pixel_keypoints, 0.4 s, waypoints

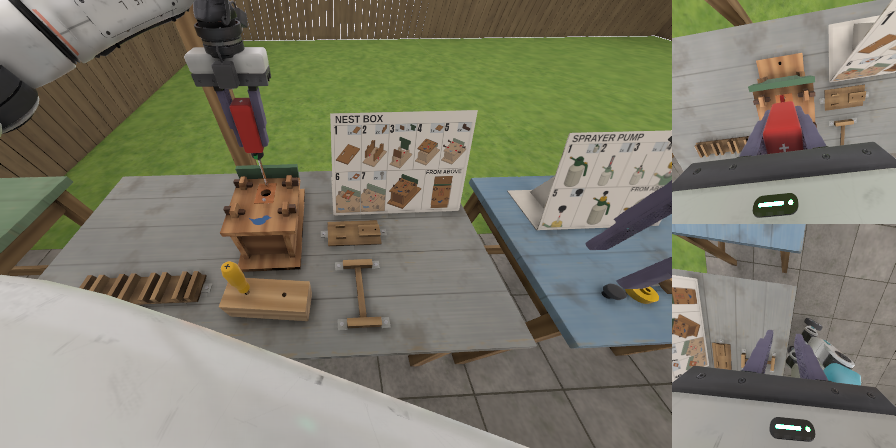R 340 43 268, 0 62 78, 2 78 -62, 40. L -190 -193 513, -1 62 78, 100 -3 3, 42. Base. Head 17 52. Camera 564, 0 -62 -78

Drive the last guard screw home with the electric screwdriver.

R895437504761520503802587503 L400291516428376512406377513 E500500
